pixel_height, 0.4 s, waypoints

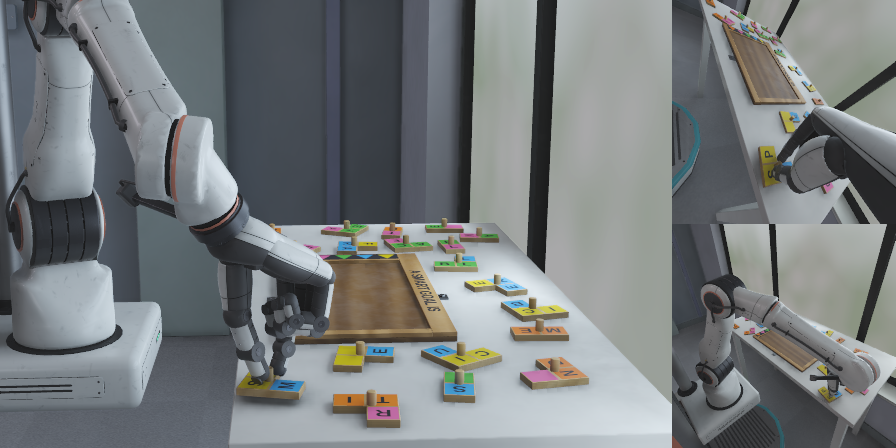R -78 409 1102, 0 100 0, 72 0 69, 0, tips 21 53 177, 23 81 178, 9 62 100, -14 57 89, -30 56 80. Base. Camera 448, 0 22 98, 100 0 0

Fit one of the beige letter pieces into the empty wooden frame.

R274324079500512500500t500509498i501492498m500500494r500501495l500502495 B500500500
